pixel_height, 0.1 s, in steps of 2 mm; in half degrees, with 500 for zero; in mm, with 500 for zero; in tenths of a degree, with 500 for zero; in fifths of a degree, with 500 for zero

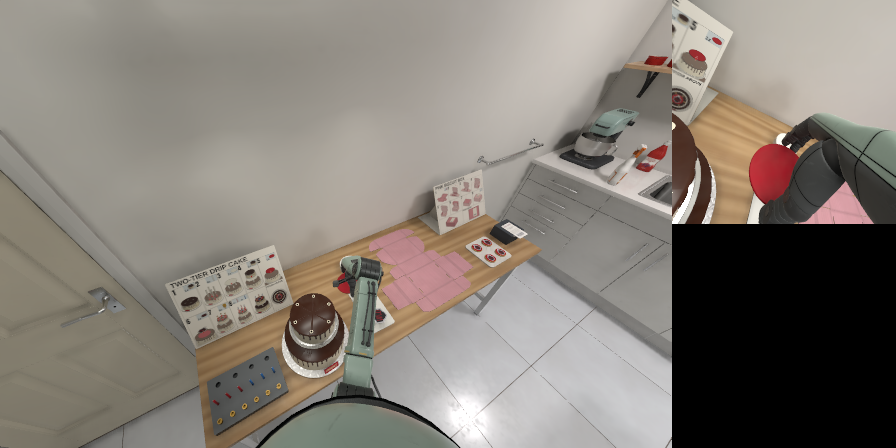R 54 819 564, 1 100 1, -20 -1 98, 98, tips 20 1 149, 30 119 151, 8 115 150, -14 50 71. Base. Head 13 42. Camera 1816, 0 67 74, 100 0 0

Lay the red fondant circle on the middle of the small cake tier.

R339282516499490501485t500503500i500499500m500495500r500500500 B500500500 E500500
